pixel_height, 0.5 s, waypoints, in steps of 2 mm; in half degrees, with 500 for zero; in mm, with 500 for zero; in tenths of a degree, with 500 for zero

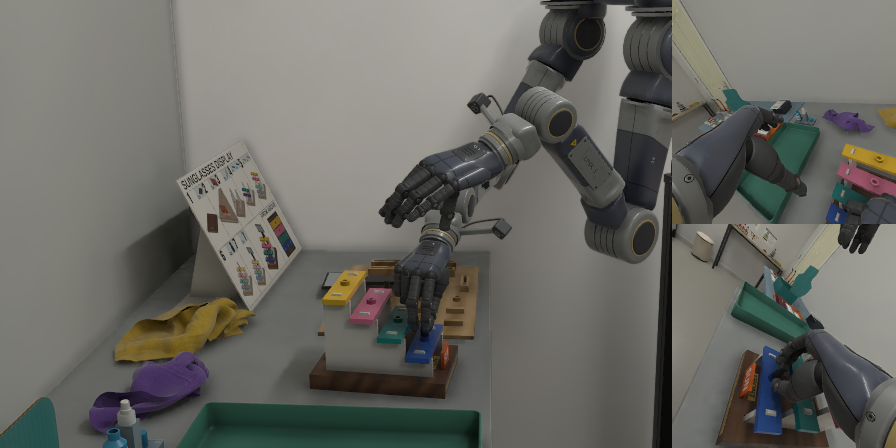R 120 545 1402, -16 94 -29, -41 -33 -85, 22, tips 15 28 125, 24 65 125, 7 66 126, -10 40 59, -22 40 53. L 103 338 1288, -48 87 10, 74 34 58, 96, tips 15 12 123, 21 -106 124, 4 -106 125, -13 -107 122, -28 -104 102. Base. Camera 1438, -1 26 97, 100 4 0

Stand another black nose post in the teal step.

R424322447499500500498t500500500i499500500m500500500r500500504l501499505 L417217550 B500500500
